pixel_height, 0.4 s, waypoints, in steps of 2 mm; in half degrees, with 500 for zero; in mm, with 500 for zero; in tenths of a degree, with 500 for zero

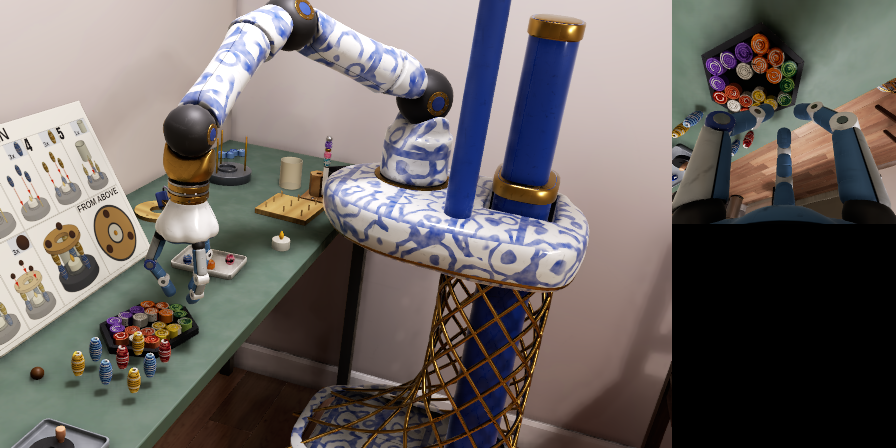R -178 547 992, 0 100 -2, 99 1 10, 28, tips 0 -22 146, 19 11 146, -19 11 146. Base. Camera 1405, 4 39 92, 99 -10 0

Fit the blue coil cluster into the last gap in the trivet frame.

R202233443494534509504t500498500i502501500m498501500 B500500500
